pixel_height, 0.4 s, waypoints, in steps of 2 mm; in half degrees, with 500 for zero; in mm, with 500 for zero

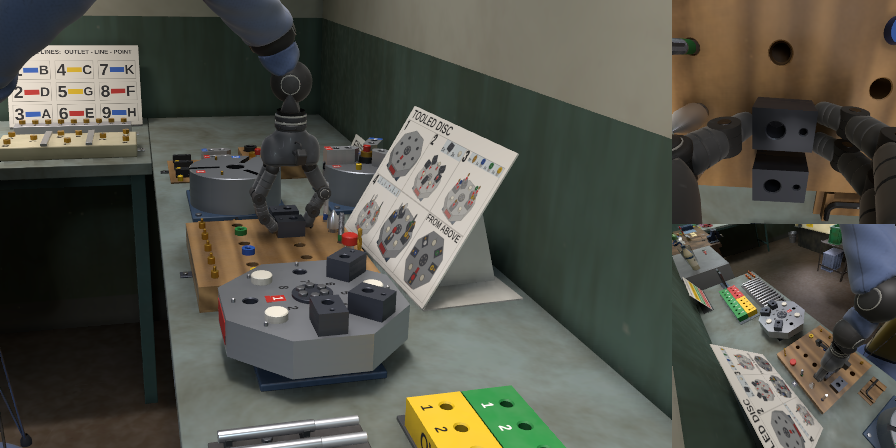R -76 478 1391, 0 100 0, -97 0 -25, 49, tips 0 -37 177, 15 35 178, -15 35 178. Camera 1356, 1 33 94, 100 -3 0

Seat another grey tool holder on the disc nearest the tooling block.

R289214443500500500483t500537485i500470490m500470490
